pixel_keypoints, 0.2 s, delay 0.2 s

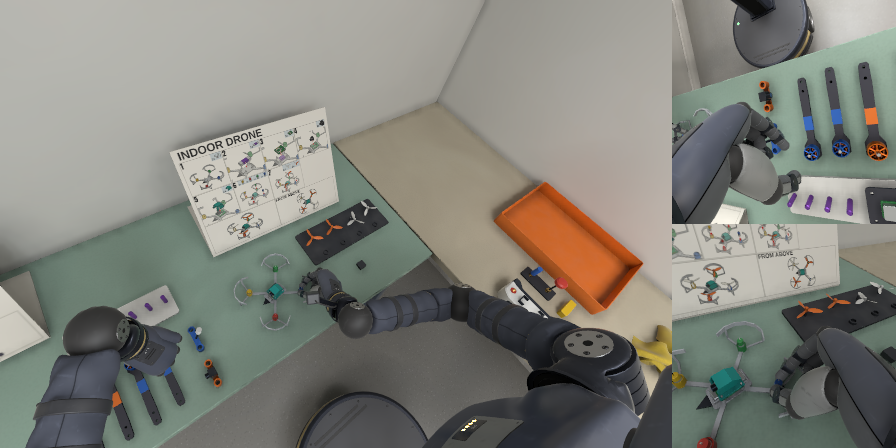R -88 170 860, -67 32 66, 13 -83 54, 0, tips 16 37 124, 17 57 125, 7 45 63, -10 43 56, -22 42 51. L -373 246 642, -56 10 82, -68 -63 -39, 16, tips 15 -25 124, 15 -69 126, 7 -43 74, -10 -40 66, -21 -39 59. Base. Camera 845, 16 -54 -83

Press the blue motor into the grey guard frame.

R496581504t502512496i502488496m500500500r500500500l500500500 L317708500304679502318690498t500500500i500500500m500500500r500500500l500500500 B500500500
